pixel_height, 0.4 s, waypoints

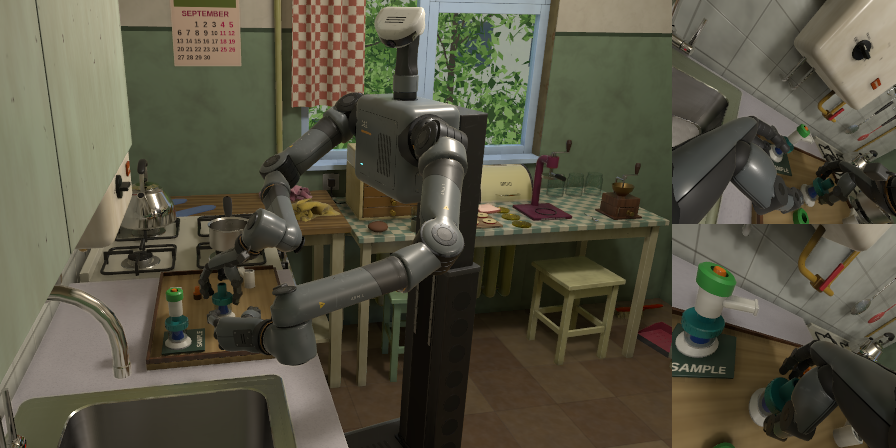R -265 648 1316, -5 100 3, -92 -5 39, 61, tips 17 8 123, 27 85 124, 6 86 124, -13 41 60. L -200 589 1105, -17 20 97, 97 -15 20, 35, tips 17 -11 124, 27 -81 125, 6 -44 75, -13 -40 67. Camera 726, 1 33 94, 100 -2 0

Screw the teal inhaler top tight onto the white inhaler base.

R221294077500406499501t500499500i500501500m500499500r500499506 L233314138500500500501t500500500i500500500m500500499r500500499
